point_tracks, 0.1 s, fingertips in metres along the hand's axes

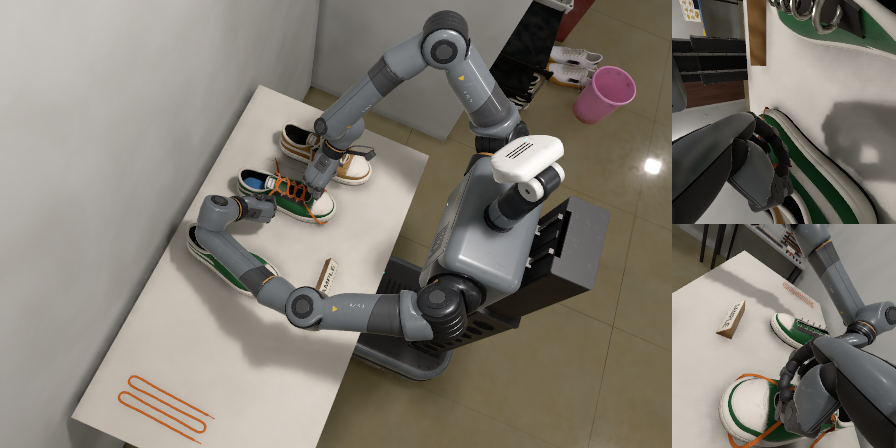R -44 -96 1448, -10 34 94, -62 71 -32, 0, tips 17 38 107, 24 50 108, 6 44 68, -13 42 60. L -205 -70 1472, 4 -51 86, -88 -43 -21, 0, tips 17 -40 108, 24 -49 109, 6 -45 64, -14 -43 56. Base. Camera 1452, 11 -34 -93
0: (322.5, 170.1, 1.336)
1: (321.6, 186.3, 1.452)
2: (317.1, 191.2, 1.445)
3 thumb: (0.017, 0.038, 0.107)
4 index: (0.024, 0.050, 0.108)
5 middle: (0.006, 0.044, 0.068)
6 ring: (-0.013, 0.042, 0.060)
10: (255.4, 219.7, 1.368)
11: (259.5, 197.0, 1.470)
12: (265.9, 200.1, 1.474)
13 thumb: (0.017, -0.040, 0.108)
14 index: (0.024, -0.049, 0.109)
15 middle: (0.006, -0.045, 0.064)
16 ring: (-0.014, -0.043, 0.056)
base: (0.000, 0.000, 0.000)

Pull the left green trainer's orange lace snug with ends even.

0: (322.5, 171.8, 1.336)
1: (321.2, 186.9, 1.452)
2: (316.6, 191.9, 1.446)
3 thumb: (0.017, 0.040, 0.106)
4 index: (0.024, 0.050, 0.107)
6 ring: (-0.014, 0.041, 0.060)
10: (255.3, 219.5, 1.368)
11: (259.5, 196.8, 1.469)
12: (265.9, 199.9, 1.473)
13 thumb: (0.018, -0.044, 0.106)
14 index: (0.024, -0.044, 0.106)
16 ring: (-0.013, -0.043, 0.056)
